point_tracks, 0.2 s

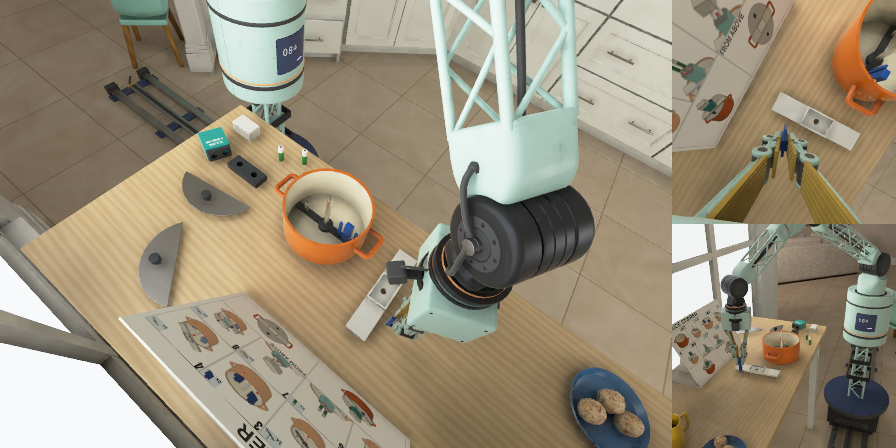R 126 175 582, -11 50 86, 29 -81 51, 11. Base. Camera 1539, 12 -49 -86
0: (428.5, 300.6, 0.479)
1: (403.0, 328.5, 0.574)
2: (406.1, 311.7, 0.590)
base: (0.000, 0.000, 0.000)

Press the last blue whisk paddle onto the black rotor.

0: (421.0, 271.7, 0.460)
1: (395.9, 301.4, 0.559)
2: (398.6, 291.0, 0.569)
